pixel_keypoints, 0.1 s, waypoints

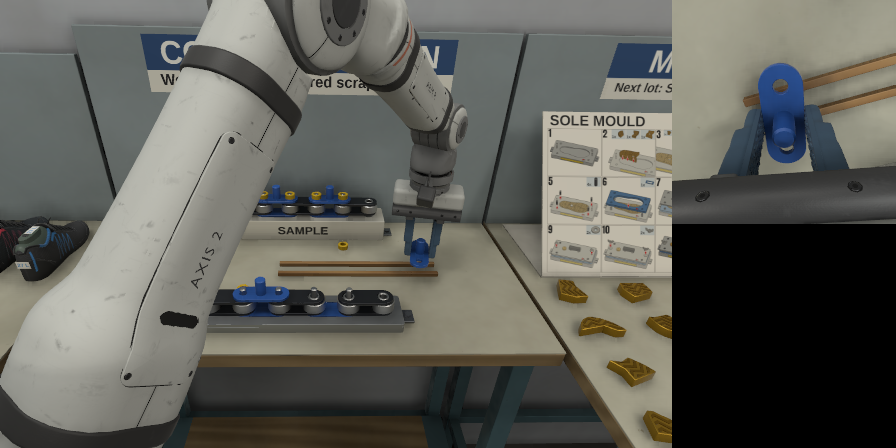R 150 44 738, -2 86 50, -98 -11 15, 31. Camera 457, 2 -87 -50

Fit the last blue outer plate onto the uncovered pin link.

R569428433575534426550520448
